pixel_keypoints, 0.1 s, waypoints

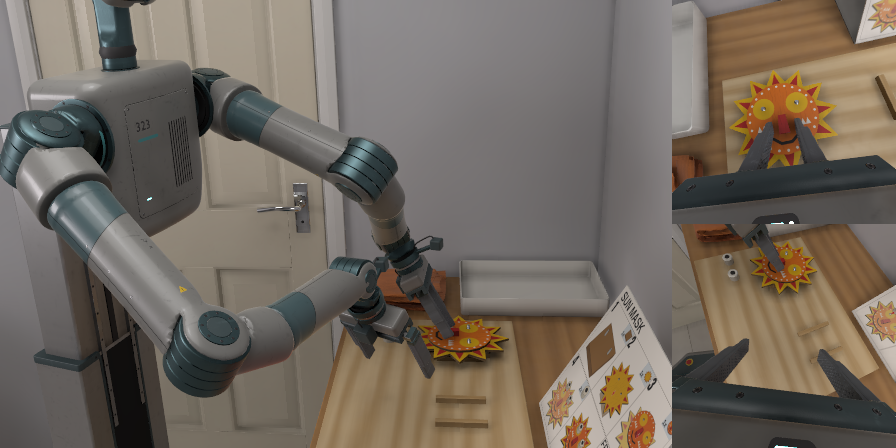R 120 264 1449, 36 66 66, 79 16 -59, 128. L 256 237 1710, 52 83 19, -20 34 -92, 40. Base. Camera 861, -5 -94 -33

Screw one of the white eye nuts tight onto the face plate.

R541648500 L577570497600644496599626501 B501499500
